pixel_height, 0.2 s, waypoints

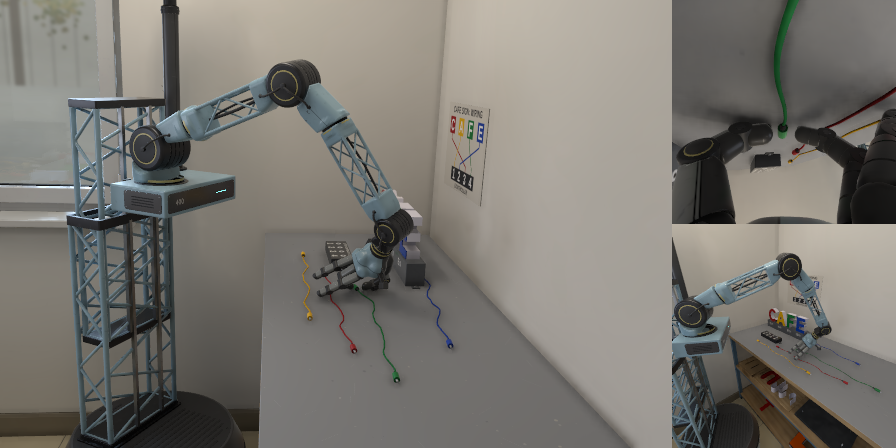R 86 619 1750, -30 80 51, -93 -12 -36, 26, tips 0 -26 157, 30 124 157, 0 24 160, -30 125 157. Base. Camera 630, 1 24 97, 100 -4 0

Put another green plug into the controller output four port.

R356288007500500500499t500500500i500501500m500500500r500500500 B500500500
